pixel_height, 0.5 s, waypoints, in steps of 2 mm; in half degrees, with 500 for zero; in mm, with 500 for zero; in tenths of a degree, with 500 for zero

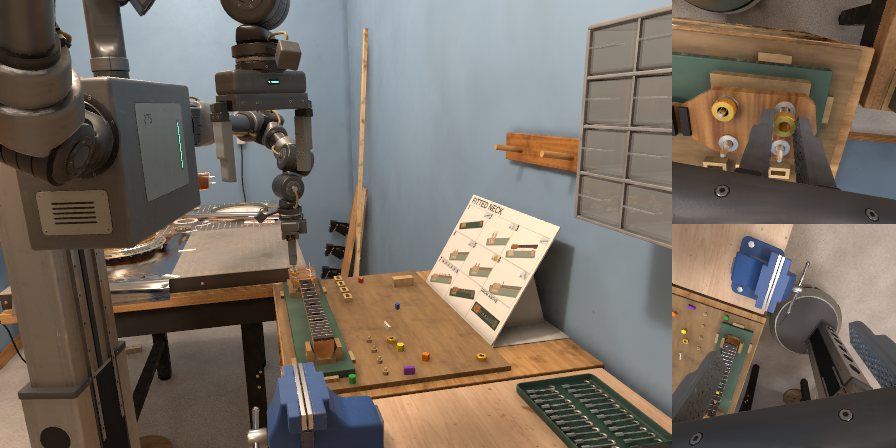R -93 74 647, 0 100 0, -73 0 -68, 110. L -141 421 1341, 0 100 0, -4 0 100, 19. Base. Camera 1417, -1 23 97, 100 4 0

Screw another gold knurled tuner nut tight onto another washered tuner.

R268166671 L293262492500500500481 B500500500
